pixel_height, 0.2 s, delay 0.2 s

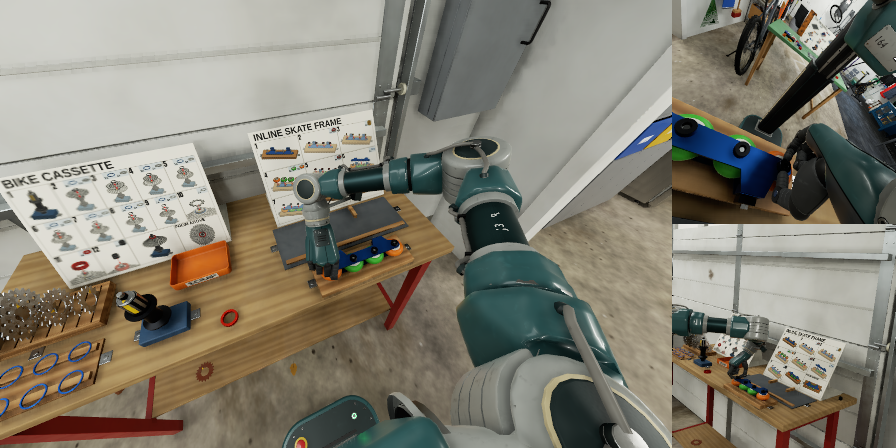R -17 527 314, 1 100 0, 21 0 -98, 6, tips 17 31 105, 18 62 107, 6 43 71, -10 40 63, -21 40 57. Base. Head -23 48. Camera 574, 0 74 67, 100 0 0

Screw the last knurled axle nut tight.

R329266048501603501494t502511496i502488495m500500495r500500495l500500497 B500500500 E501500
